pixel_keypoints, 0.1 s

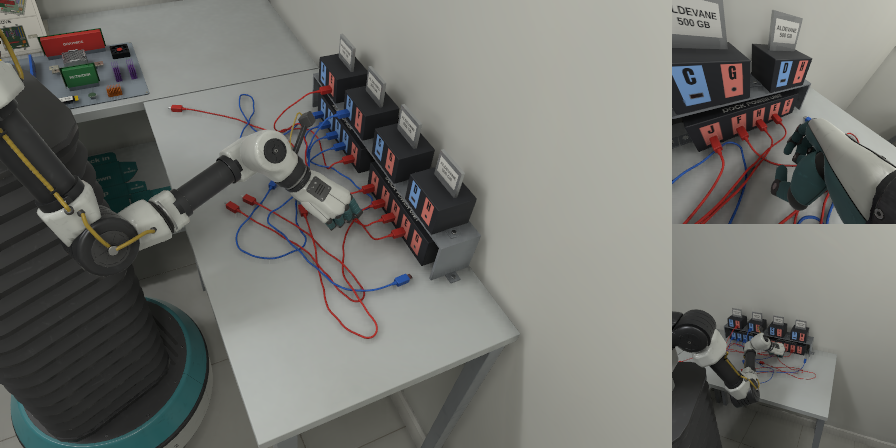R 9 -24 1051, 19 38 90, 85 40 -35, 8, tips 18 30 106, 18 64 108, 6 44 74, -10 40 66, -21 39 60. Base. Camera 825, 6 -66 -75

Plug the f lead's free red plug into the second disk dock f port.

R485446497486478499497481505t500500500i500500500m500500499r500500500l500500500 B500500500
